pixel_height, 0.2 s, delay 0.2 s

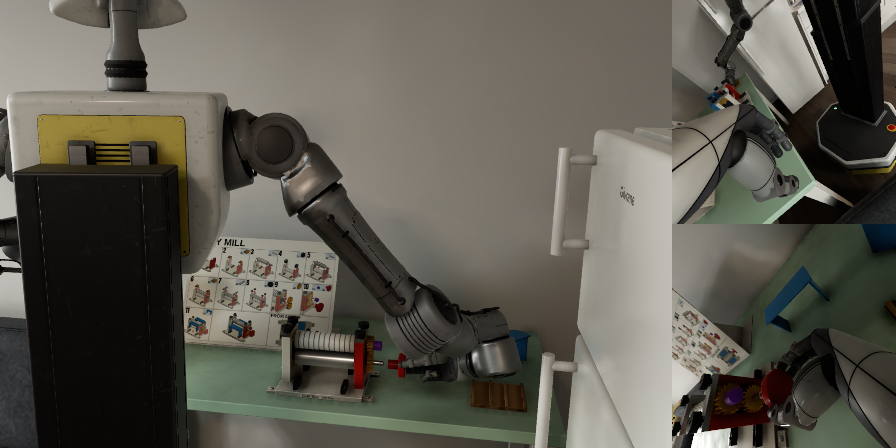R 169 643 1441, -98 16 12, 18 50 85, 48, tips 13 18 134, 26 82 135, 7 82 135, -11 47 60. L -612 574 1435, 0 100 0, -95 0 31, 36, tips 14 -25 134, 26 -77 136, 6 -77 135, -11 -43 71. Base. Camera 707, 0 21 98, 100 -1 0

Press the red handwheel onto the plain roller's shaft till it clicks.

R403363064500500501485t502530493i498485497m500486496r500499500 L062333133500500500501t500500500r500499499
